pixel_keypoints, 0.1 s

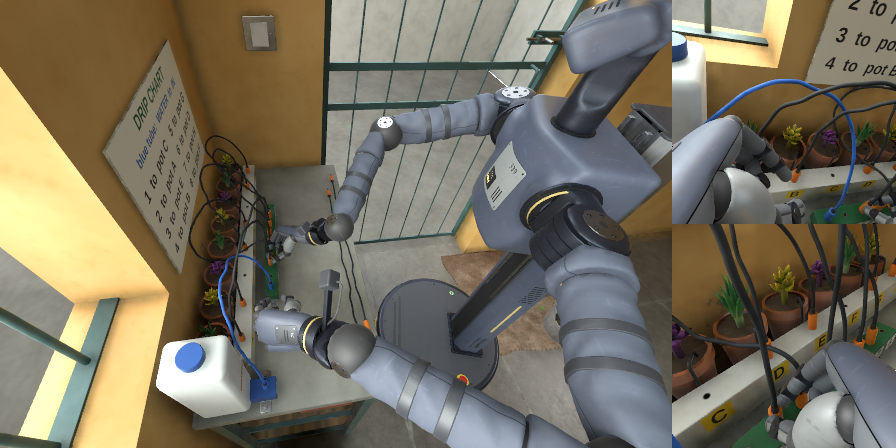R -176 92 828, -56 78 29, -64 -63 44, 0, tips 16 37 124, 16 58 125, 7 45 63, -10 43 55, -22 42 51. L -119 152 595, -21 -14 97, 97 -13 19, 9, tips 15 -30 125, 15 -64 126, 6 -43 74, -10 -40 66, -22 -39 60. Base. Camera 751, 6 -66 -75

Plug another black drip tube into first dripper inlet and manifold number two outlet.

R458499501438553502434546502t501517494i503482493m500500504r500498504l501498502 L440656501448611502430615500t500500500i500500500m500499500r500500500l500500500 B500500500
